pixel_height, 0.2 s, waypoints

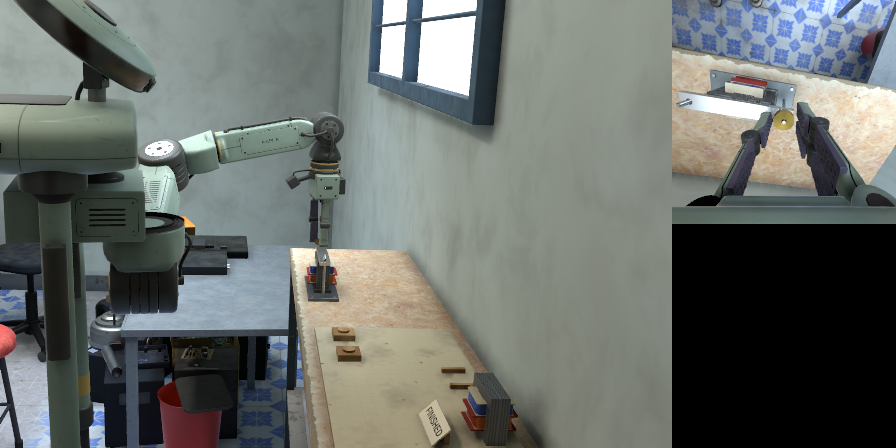R -13 424 1665, 0 100 0, -26 0 97, 32. Base. Camera 531, 1 23 97, 100 -5 0

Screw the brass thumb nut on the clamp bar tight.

R320235109500444500500 B500500500
